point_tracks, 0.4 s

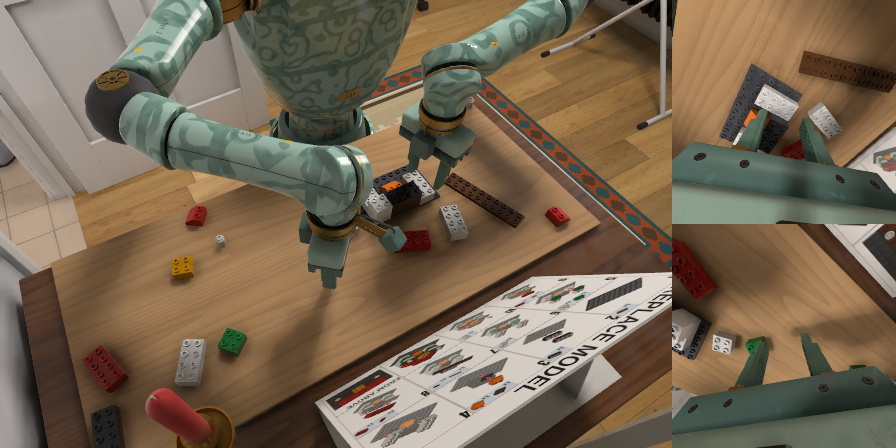R -4 65 698, 0 56 83, -20 81 -55, 46. L 161 -90 802, 0 57 82, 73 56 -39, 46. Base. Camera 1470, 0 -57 -82
0: (332.4, 221.1, 0.599)
1: (336.7, 247.1, 0.716)
2: (327.9, 284.0, 0.679)
10: (438.0, 121.3, 0.704)
11: (440.6, 182.3, 0.789)
12: (410.5, 162.9, 0.815)
base: (0.000, 0.000, 0.000)

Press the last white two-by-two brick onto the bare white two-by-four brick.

0: (322.6, 240.6, 0.601)
1: (331.6, 265.0, 0.717)
2: (315.6, 300.7, 0.682)
10: (438.0, 121.4, 0.704)
11: (440.6, 182.4, 0.790)
12: (410.6, 162.9, 0.816)
